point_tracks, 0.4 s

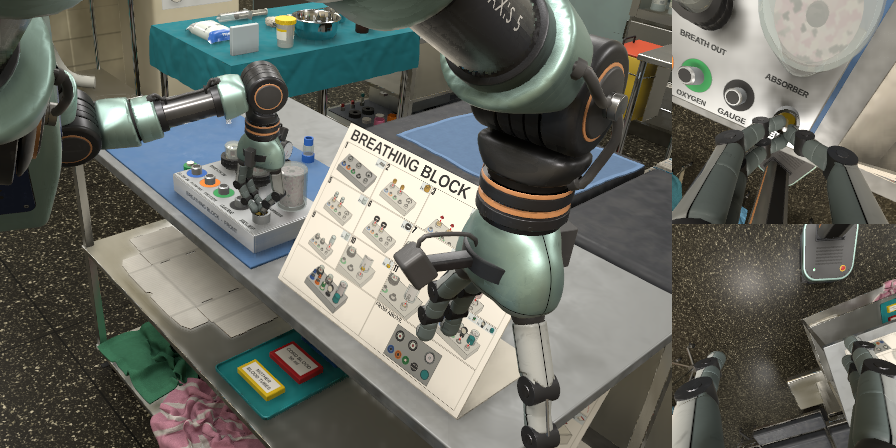R 112 119 543, -6 86 51, -34 -50 80, 126, tips 0 -75 146, 12 74 147, -12 74 147. L -141 -37 1318, -10 80 59, 87 35 -34, 0, tips 0 8 145, 12 -6 147, -12 -3 145. Base. Camera 736, 6 -86 -51
0: (511.5, 247.1, 0.482)
1: (537.1, 452.5, 0.485)
2: (438.2, 322.0, 0.602)
3: (0.000, -0.075, 0.146)
4: (0.012, 0.074, 0.147)
5: (-0.012, 0.074, 0.147)
10: (260.5, 146.6, 1.248)
11: (262.8, 205.0, 1.315)
12: (253.7, 201.2, 1.322)
13: (0.000, 0.008, 0.145)
14: (0.012, -0.006, 0.147)
15: (-0.012, -0.003, 0.145)
base: (0.000, 0.000, 0.000)

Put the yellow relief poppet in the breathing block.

0: (511.6, 247.3, 0.482)
1: (537.3, 452.8, 0.485)
2: (438.4, 322.3, 0.602)
10: (260.4, 147.9, 1.249)
11: (262.7, 206.2, 1.316)
12: (253.7, 202.5, 1.323)
13: (0.000, 0.003, 0.143)
14: (0.012, 0.001, 0.143)
15: (-0.012, -0.002, 0.144)
